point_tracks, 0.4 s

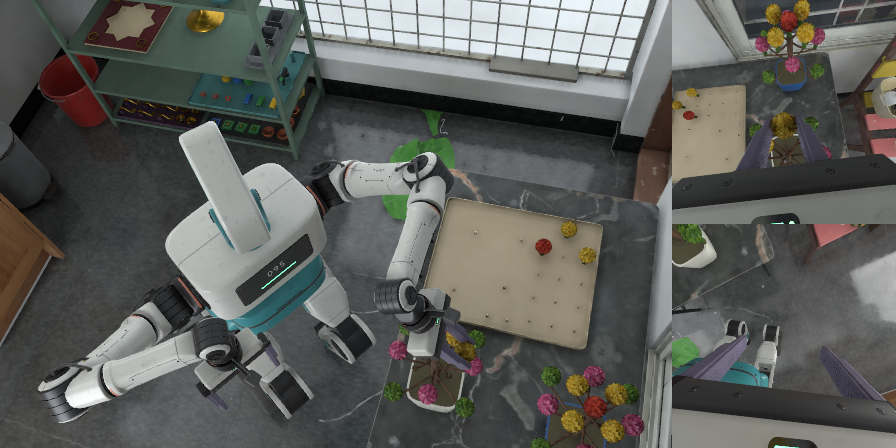R -185 334 1405, 14 50 85, -76 61 -23, 128. L 262 262 1349, 60 51 61, -25 85 -46, 40. Base. Camera 1671, -14 -50 -85
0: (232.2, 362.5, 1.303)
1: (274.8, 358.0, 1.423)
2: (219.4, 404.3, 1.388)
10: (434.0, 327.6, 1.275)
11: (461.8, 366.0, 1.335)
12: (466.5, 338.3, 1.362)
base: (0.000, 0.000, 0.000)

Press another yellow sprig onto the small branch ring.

0: (232.1, 362.5, 1.303)
1: (274.8, 358.0, 1.422)
2: (219.4, 404.3, 1.388)
10: (417.8, 341.2, 1.291)
11: (447.6, 369.5, 1.360)
12: (449.4, 359.9, 1.370)
